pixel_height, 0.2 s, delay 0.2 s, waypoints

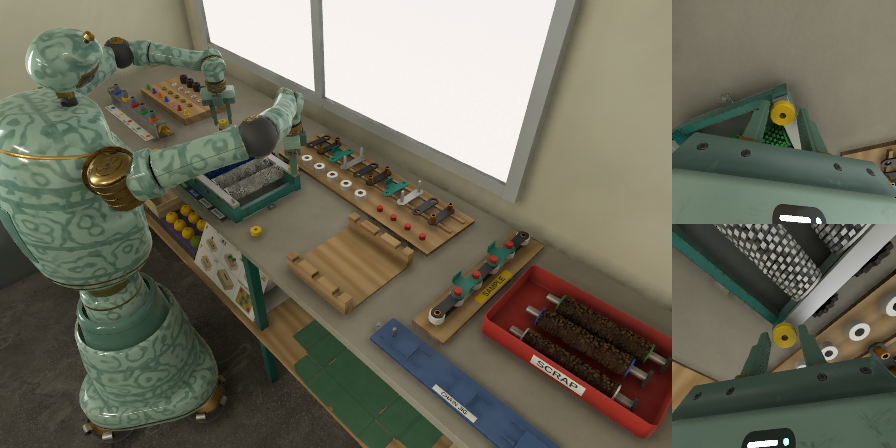R -144 806 1201, 0 100 0, -13 0 99, 39. L -417 806 1496, 0 100 0, 99 0 15, 39. Base. Camera 888, -1 66 75, 100 2 0

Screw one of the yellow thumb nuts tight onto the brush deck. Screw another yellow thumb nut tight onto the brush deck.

R292165082499390500500 L222120081500390501500 B500500500
